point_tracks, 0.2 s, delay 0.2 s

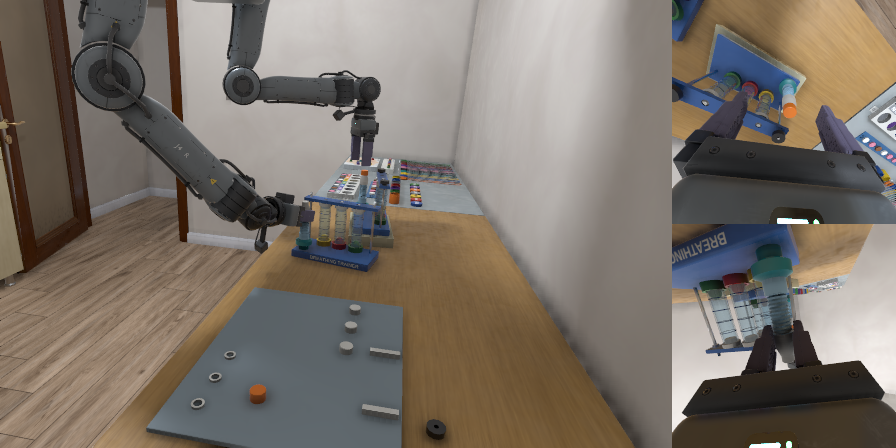R -81 -24 1064, 49 3 87, -85 -21 48, 26. L 77 -203 1292, -6 95 32, -27 -32 91, 94. Base. Camera 428, 6 -95 -31
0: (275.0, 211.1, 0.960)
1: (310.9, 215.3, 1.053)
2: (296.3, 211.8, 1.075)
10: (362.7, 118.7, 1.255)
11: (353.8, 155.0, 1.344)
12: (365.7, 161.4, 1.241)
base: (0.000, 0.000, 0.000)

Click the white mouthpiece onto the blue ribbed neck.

0: (274.3, 212.7, 0.960)
1: (305.9, 216.4, 1.060)
2: (299.5, 214.8, 1.070)
10: (362.4, 118.6, 1.254)
11: (353.4, 154.9, 1.344)
12: (365.3, 161.4, 1.240)
